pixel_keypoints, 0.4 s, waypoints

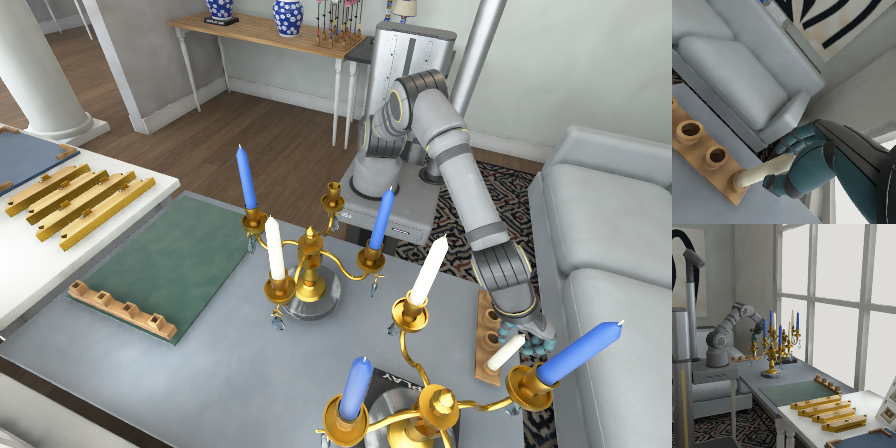R 327 216 572, -7 71 70, 94 29 -20, 29, tips 13 18 104, 20 61 105, 6 60 105. Base. Camera 656, 7 -71 -70

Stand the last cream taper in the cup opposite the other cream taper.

R710628511t500500500i500501500m500499500 B500500500
